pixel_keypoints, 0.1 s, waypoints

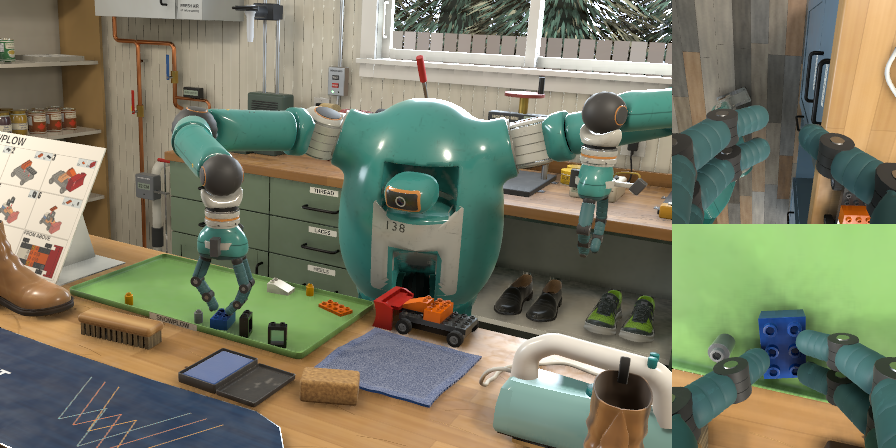R -202 142 1333, -3 96 26, 98 8 -17, 17, tips 0 -18 145, 12 16 146, -12 16 146. L 445 38 1324, -4 96 26, -50 21 -84, 18, tips 0 18 146, 12 -18 147, -12 -16 147. Base. Camera 541, 4 -96 -26

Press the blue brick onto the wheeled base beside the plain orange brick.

R386523500375617500398621500t500500500i500501500m500501500 L756432500745535498750526502t500500500i500500500m500500499 B500500500
